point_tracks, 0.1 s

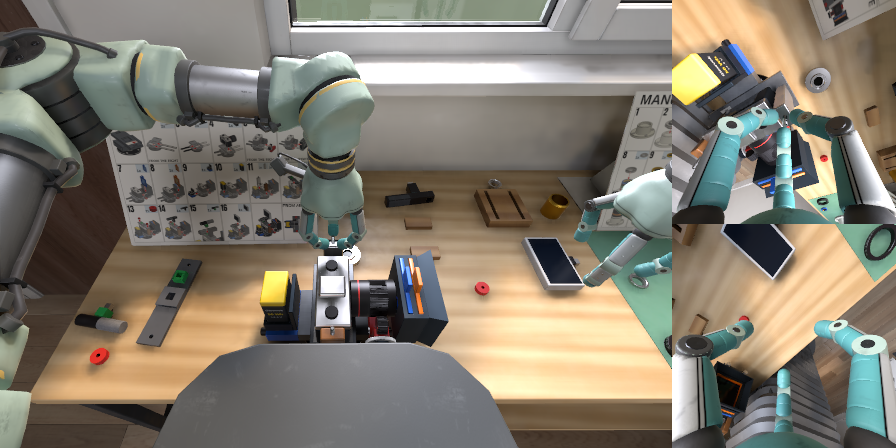R 393 52 450, 0 66 75, 18 74 -65, 78, tips 0 -47 147, 41 23 147, -41 24 146. L -5 22 513, 1 65 76, 0 -76 65, 16, tips 0 16 147, 14 -8 146, -14 -8 147. Base. Head -1 49. Camera 566, 0 -66 -76
0: (673.1, 199.2, 0.361)
1: (582.1, 233.1, 0.482)
2: (633.2, 288.1, 0.419)
3: (0.000, -0.047, 0.147)
4: (0.041, 0.023, 0.147)
5: (-0.041, 0.024, 0.146)
10: (331.0, 181.8, 0.423)
11: (332.3, 228.1, 0.525)
12: (332.1, 245.2, 0.502)
13: (0.000, 0.016, 0.147)
14: (0.014, -0.008, 0.146)
15: (-0.014, -0.008, 0.147)
base: (0.000, 0.000, 0.000)
head: (-0.010, 0.853)

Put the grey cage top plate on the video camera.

0: (673.0, 199.1, 0.361)
1: (582.0, 233.0, 0.483)
2: (633.2, 288.1, 0.419)
5: (-0.041, 0.024, 0.147)
10: (330.9, 174.6, 0.415)
11: (332.2, 223.2, 0.517)
12: (332.1, 240.1, 0.494)
14: (0.013, -0.008, 0.146)
15: (-0.014, -0.009, 0.147)
